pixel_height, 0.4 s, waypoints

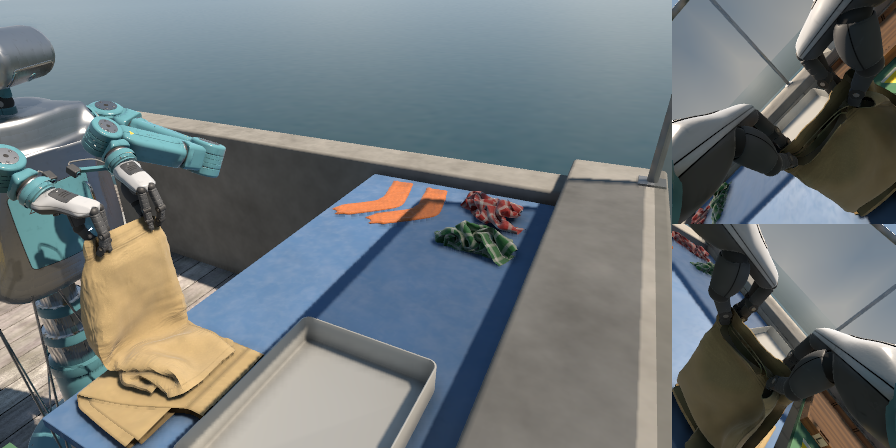R -468 452 807, 25 97 -5, 95 -26 -20, 0, tips 21 34 125, 21 52 126, 4 46 125. L -408 453 911, 21 97 -16, -77 26 59, 0, tips 14 -36 125, 22 -50 126, 3 -49 125. Base. Camera 752, -1 46 89, 100 3 0

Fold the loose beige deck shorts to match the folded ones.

R102250292500499502500t499537482i497473485m501489493 L150225291501499502500t505461480i496526486m503511494 B500500500
